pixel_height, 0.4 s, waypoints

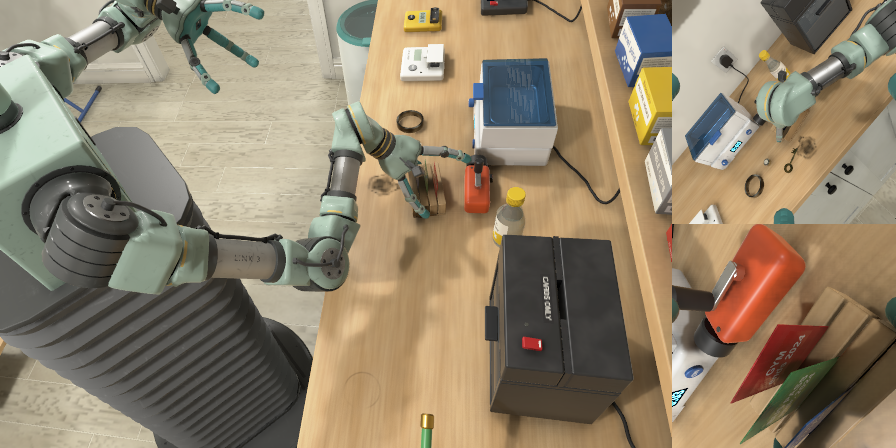R 91 862 729, 66 75 1, -75 66 -1, 142, tips 0 -82 146, 70 40 147, -71 41 146. L -247 531 776, 77 46 -44, -54 11 -83, 142, tips 0 82 147, 71 -41 147, -71 -41 147. Camera 918, -12 80 59, 99 14 0

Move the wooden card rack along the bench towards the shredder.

R433178055500500500491t500507502i492496503m510495503 L240053387500500500500
